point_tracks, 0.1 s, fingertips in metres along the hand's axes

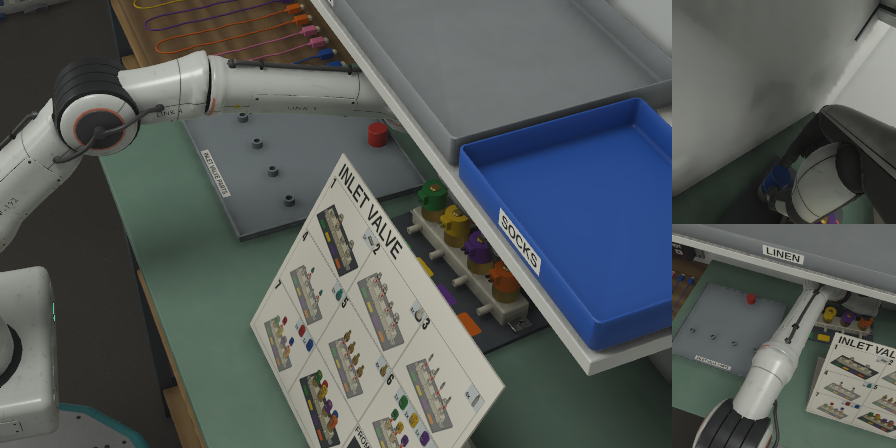R 273 42 1524, 28 73 62, 67 32 -67, 14, tips 22 43 176, 21 92 178, 9 64 89, -15 60 80, -31 59 72. Base. Camera 1130, -3 -74 -68
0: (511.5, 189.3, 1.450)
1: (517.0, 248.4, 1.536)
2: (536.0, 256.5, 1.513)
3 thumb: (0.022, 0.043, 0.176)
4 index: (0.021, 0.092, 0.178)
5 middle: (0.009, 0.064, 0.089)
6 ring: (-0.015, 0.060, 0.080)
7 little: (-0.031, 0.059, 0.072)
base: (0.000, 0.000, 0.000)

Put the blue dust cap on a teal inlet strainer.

0: (511.4, 190.4, 1.450)
1: (516.4, 249.2, 1.537)
2: (536.2, 257.4, 1.513)
3 thumb: (0.022, 0.042, 0.176)
4 index: (0.022, 0.093, 0.178)
7 little: (-0.030, 0.059, 0.073)
